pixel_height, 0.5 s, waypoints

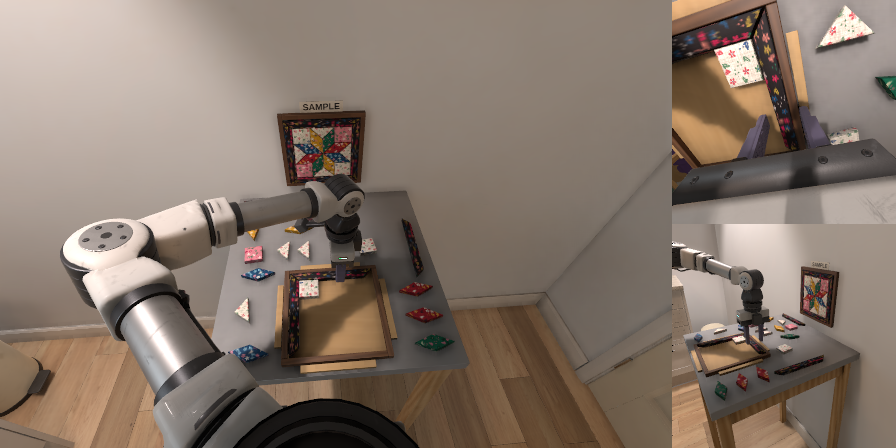R 8 605 441, -2 100 -2, -8 2 100, 43. Base. Head -4 46. Camera 642, 0 72 70, 100 0 0

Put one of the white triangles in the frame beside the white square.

R294222045501506499500 B500500500
